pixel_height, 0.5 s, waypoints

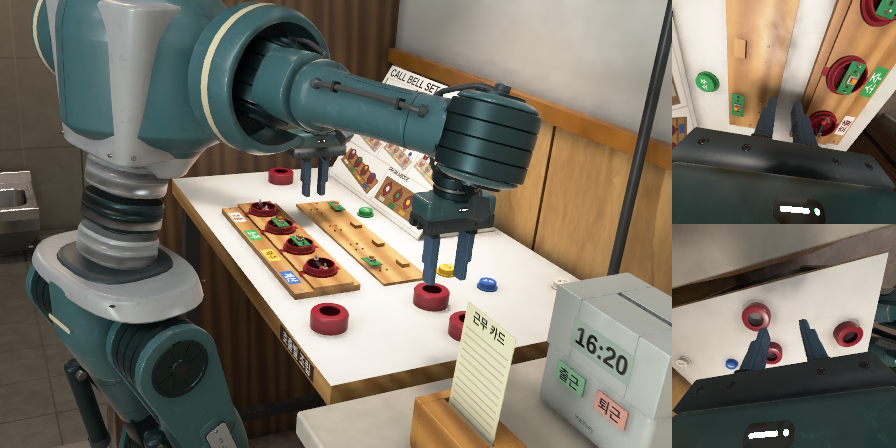R 188 458 983, 0 100 0, -91 0 -42, 42. L -11 499 1426, 0 100 0, -90 0 -43, 22. Base. Camera 575, 3 37 93, 100 -7 0

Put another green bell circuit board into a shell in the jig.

R444272116 L336186060500500500500 B500500500
